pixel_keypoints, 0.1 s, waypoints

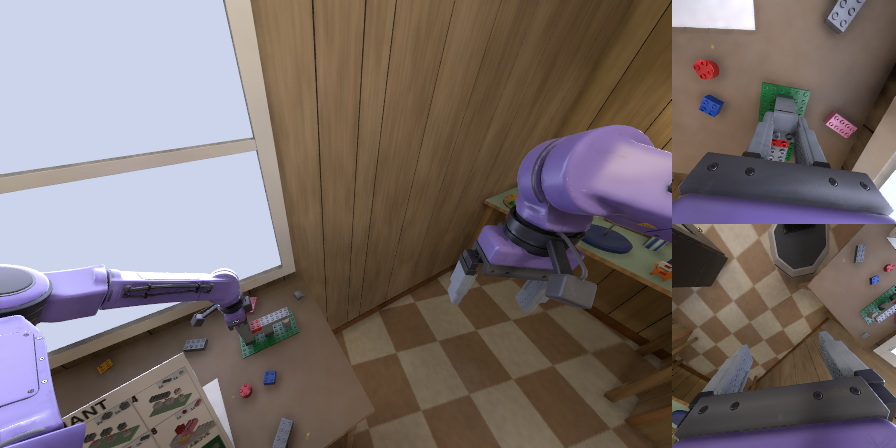R 242 114 351, 0 79 62, -99 -8 10, 94. L -294 324 711, 0 79 62, -45 -55 70, 31. Base. Camera 795, 0 -79 -61

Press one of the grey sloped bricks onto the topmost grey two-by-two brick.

R693521503 L397620507407644500408660511 B500500500
